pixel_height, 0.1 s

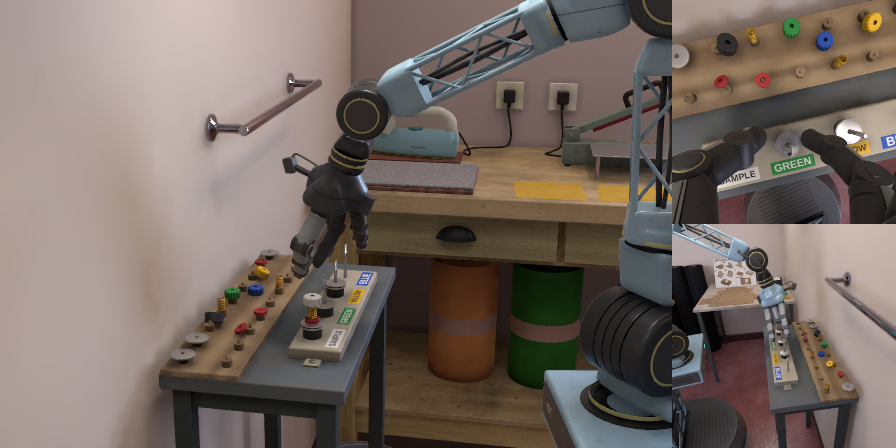R -40 498 1469, -31 94 15, 46 1 89, 35, tips 0 -30 176, 30 124 157, 0 28 178, -30 125 157. Camera 607, 0 28 96, 100 0 0

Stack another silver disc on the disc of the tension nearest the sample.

R287270102500491503499t500500500i500500500m500500500r500500500
